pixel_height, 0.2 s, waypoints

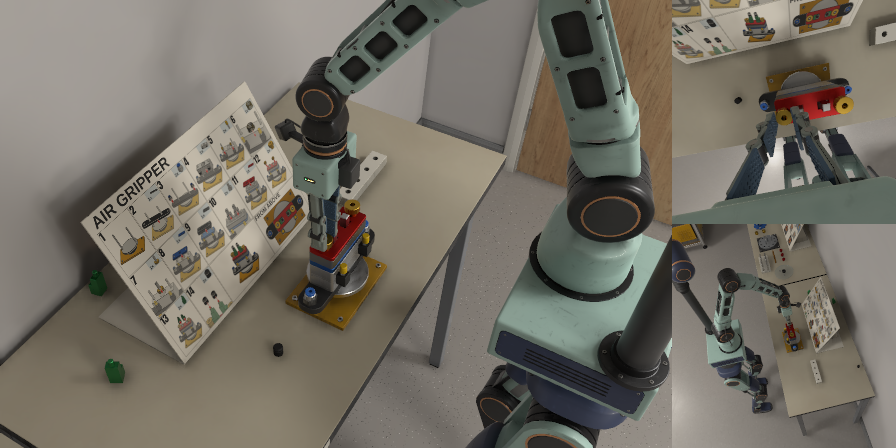R -6 867 820, 0 100 0, 45 0 89, 25. Base. Camera 1054, 1 72 69, 100 -1 0

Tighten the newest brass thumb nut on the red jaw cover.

R324231188500558500491
